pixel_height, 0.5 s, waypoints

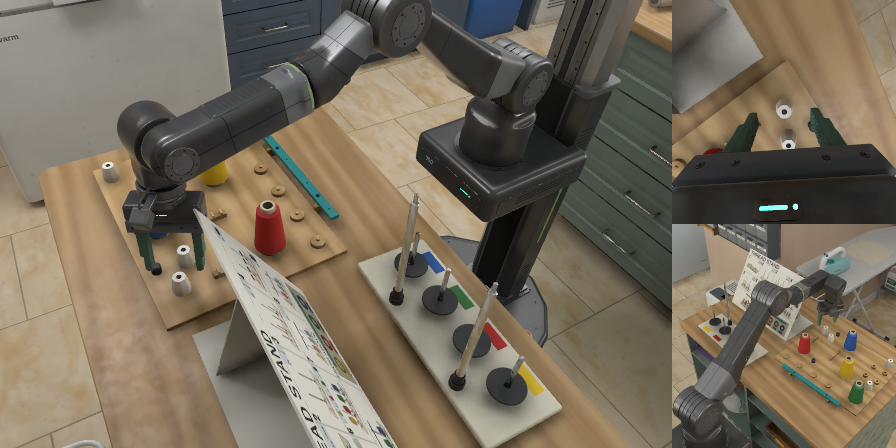R -228 683 574, 1 99 -17, -100 0 -3, 68. Base. Camera 764, 3 72 70, 100 -4 0

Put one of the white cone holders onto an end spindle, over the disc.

R180282025500501500476 B500500500
